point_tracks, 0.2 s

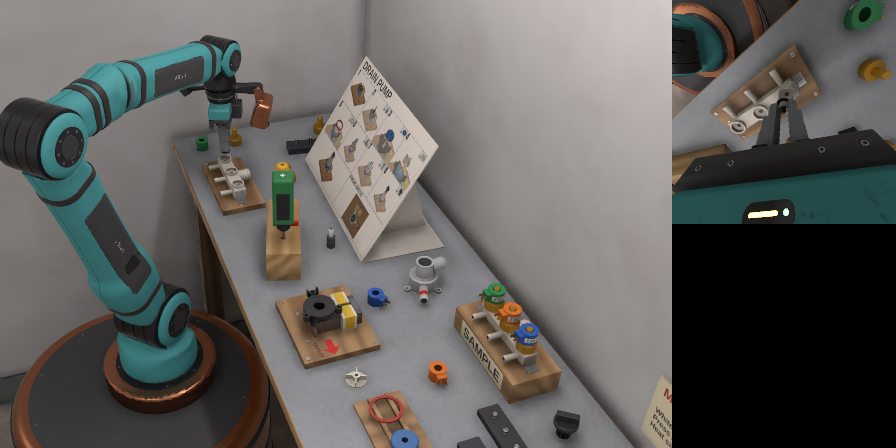R -262 -189 1937, -1 80 60, 2 -60 80, 13. Camera 1112, 2 -80 -60
0: (220.5, 97.6, 1.865)
1: (223.2, 146.6, 1.924)
2: (225.0, 139.4, 1.950)

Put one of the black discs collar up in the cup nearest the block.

0: (219.5, 98.2, 1.870)
1: (222.4, 145.6, 1.934)
2: (223.6, 141.2, 1.950)
